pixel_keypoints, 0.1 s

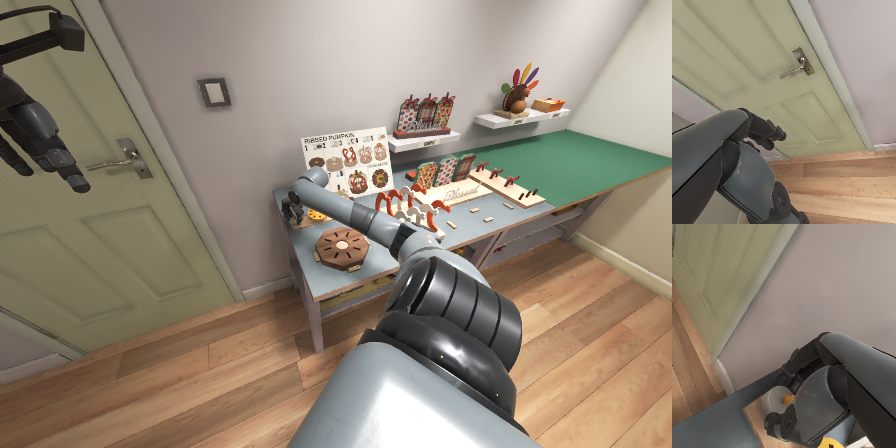R -158 -21 852, 0 75 66, -78 -41 47, 30, tips 17 23 123, 26 69 125, 6 71 124, -13 41 58. L -389 -76 323, 0 76 65, 81 38 -44, 96, tips 17 13 122, 29 -106 123, 6 -107 125, -18 -107 121. Camera 571, 0 -76 -65

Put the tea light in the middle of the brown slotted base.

R454448492461490497454486489t501508498i500495499m500496499r500501498 L148271500
